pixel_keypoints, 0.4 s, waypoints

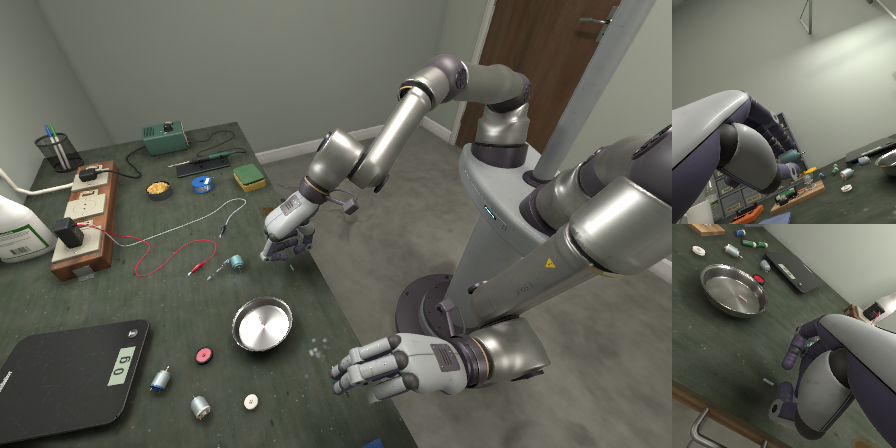R -99 73 655, -4 75 66, -89 27 -36, 0, tips 17 35 113, 25 67 114, 5 36 99, -11 30 88. L 13 207 400, -88 44 19, 42 51 75, 15, tips 17 -36 137, 24 -67 138, 6 -67 137, -11 -28 70. Camera 524, 0 -73 -68

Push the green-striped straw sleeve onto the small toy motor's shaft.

R449491505459549506447556502t500500500i500500500m500500500r500500500 L593681500512731486506728514t501480493i499511496m500510495r500500501
